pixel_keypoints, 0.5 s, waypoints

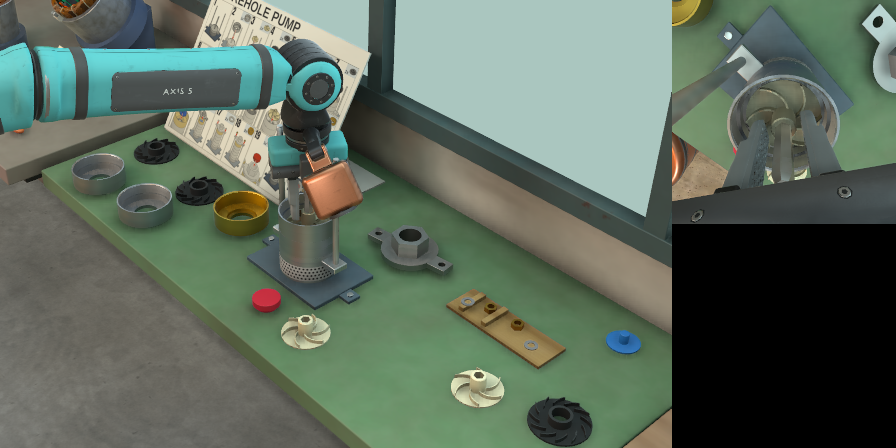R -42 -22 1551, 0 82 57, 98 -10 15, 30. Camera 1779, 0 -82 -57

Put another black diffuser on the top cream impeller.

R461231451447350451479341455
